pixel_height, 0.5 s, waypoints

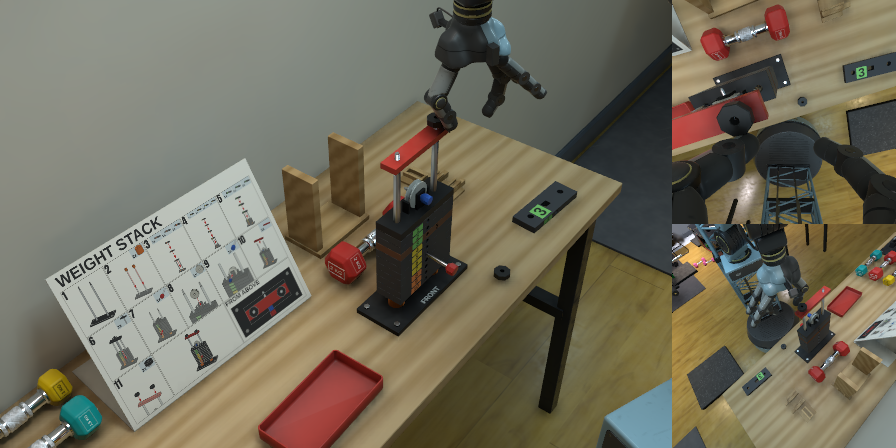R 189 804 1195, 3 100 -2, 88 -1 47, 54, tips 0 -37 175, 30 125 157, 0 40 178, -30 124 157. Camera 1186, -3 66 75, 100 4 0

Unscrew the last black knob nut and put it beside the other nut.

R463112380500501500519t500482502i500499501m500501500r500499500
